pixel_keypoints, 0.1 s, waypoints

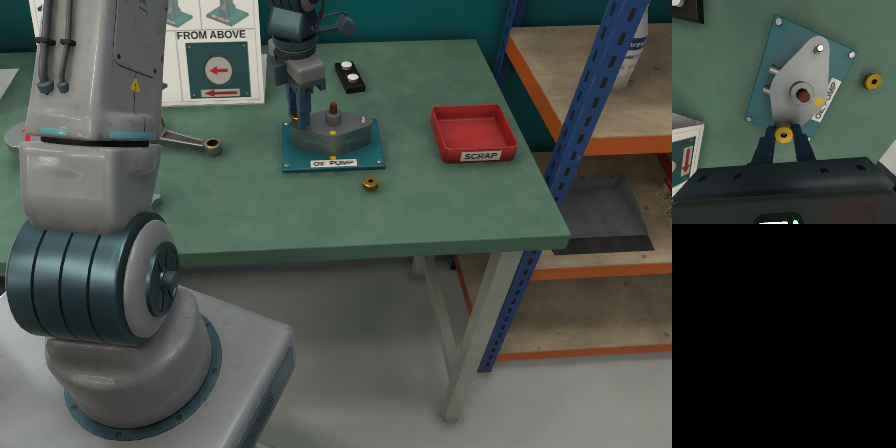R -63 -188 937, 0 69 73, 49 63 -59, 24. Base. Camera 625, 0 -69 -73

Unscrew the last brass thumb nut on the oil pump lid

R460241500458334489468338512 B500500499
